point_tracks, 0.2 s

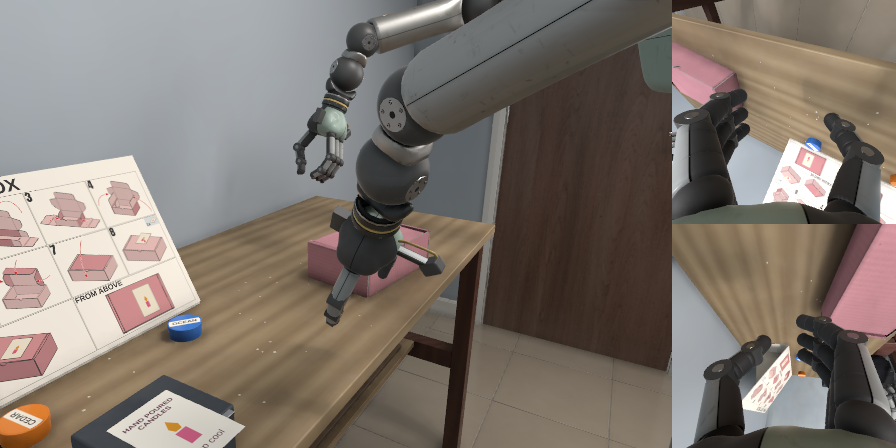R -57 -122 1102, -35 94 4, 84 33 -43, 30, tips 0 -24 145, 23 23 147, 0 23 146, -23 23 146. L 26 88 686, -14 63 77, -51 62 -60, 90, tips 0 58 145, 23 -49 147, 0 -50 147, -23 -50 147. Base. Camera 423, 2 -95 -30
0: (328.2, 119.9, 1.098)
1: (301.1, 166.6, 1.113)
2: (319.0, 172.7, 1.091)
3: (0.000, -0.024, 0.145)
4: (0.023, 0.023, 0.147)
5: (0.000, 0.023, 0.146)
6: (-0.023, 0.023, 0.146)
10: (370.1, 233.3, 0.594)
11: (333.6, 313.3, 0.653)
12: (371.4, 259.1, 0.719)
13: (0.000, 0.058, 0.145)
14: (0.023, -0.049, 0.147)
15: (0.000, -0.050, 0.147)
16: (-0.023, -0.050, 0.147)
base: (0.000, 0.000, 0.000)

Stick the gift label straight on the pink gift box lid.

0: (328.1, 119.8, 1.097)
1: (300.9, 166.5, 1.113)
2: (318.7, 172.7, 1.091)
5: (0.000, 0.023, 0.147)
6: (-0.023, 0.023, 0.147)
10: (372.4, 265.2, 0.541)
11: (331.8, 336.7, 0.612)
12: (355.3, 276.5, 0.666)
13: (0.000, 0.050, 0.145)
14: (0.023, -0.037, 0.147)
15: (0.000, -0.039, 0.147)
16: (-0.023, -0.038, 0.147)
